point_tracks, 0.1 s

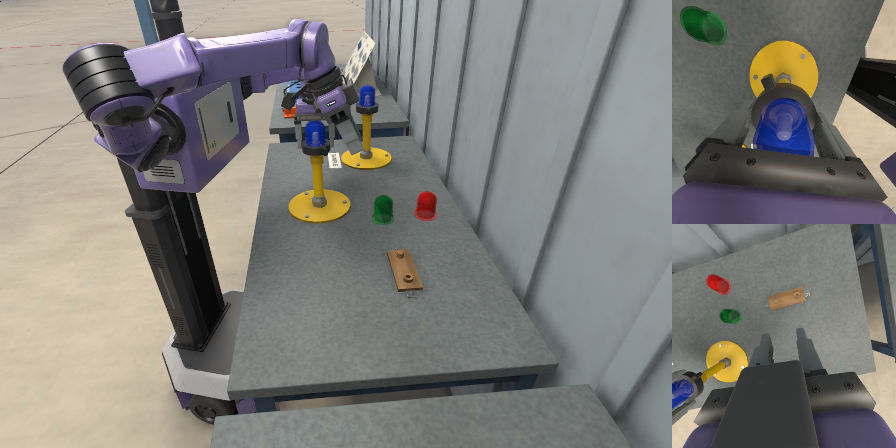R 40 -169 812, 44 75 50, -1 56 -83, 36. L -59 -238 1144, 3 83 56, -100 4 -1, 83. Base. Camera 1418, -3 -83 -56
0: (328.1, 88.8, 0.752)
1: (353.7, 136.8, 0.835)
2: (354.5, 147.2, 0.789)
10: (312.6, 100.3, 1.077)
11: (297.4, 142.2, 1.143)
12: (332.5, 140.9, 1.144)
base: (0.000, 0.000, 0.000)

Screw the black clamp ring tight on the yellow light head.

0: (328.1, 88.8, 0.753)
1: (353.6, 136.8, 0.836)
2: (354.4, 147.1, 0.789)
10: (312.7, 100.4, 1.077)
11: (301.7, 139.0, 1.163)
12: (328.7, 144.3, 1.124)
